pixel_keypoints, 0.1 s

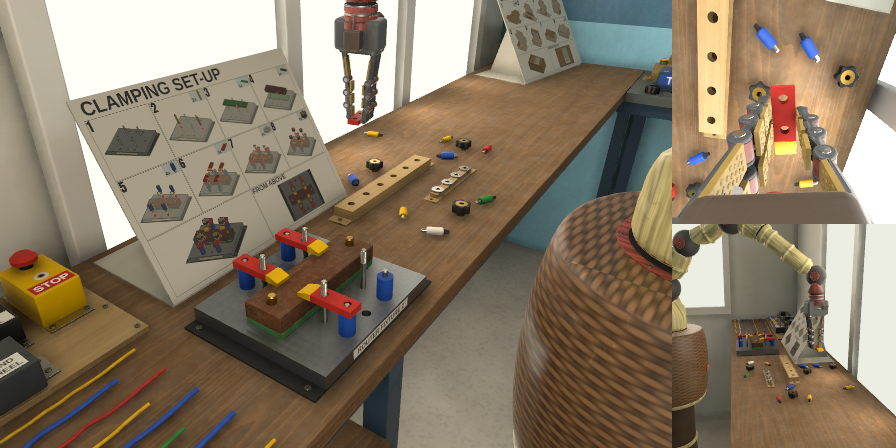R 47 -234 1100, 0 86 50, -92 -20 34, 23. Base. Camera 460, -1 -87 -49

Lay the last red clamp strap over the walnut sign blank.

R524242442531338447515336440 B500500500
